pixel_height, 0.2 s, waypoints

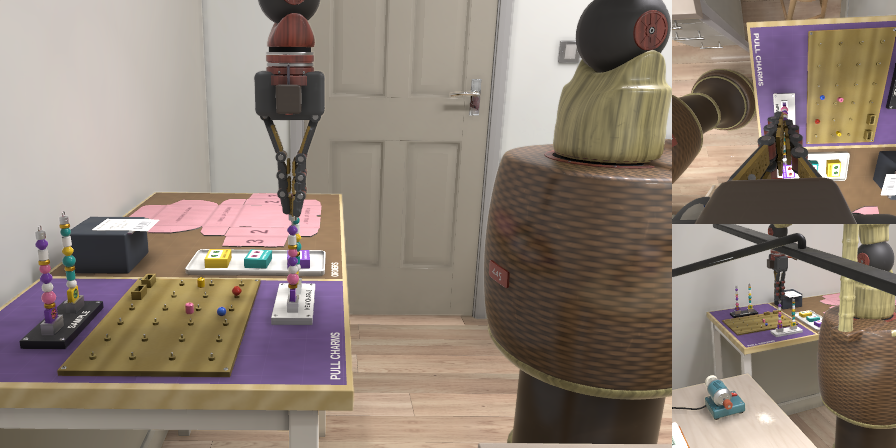R -60 196 812, 1 100 0, -100 1 -1, 0. Base. Camera 368, 0 27 96, 100 -1 0

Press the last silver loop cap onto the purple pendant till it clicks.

R293208160500499501499 B500500500
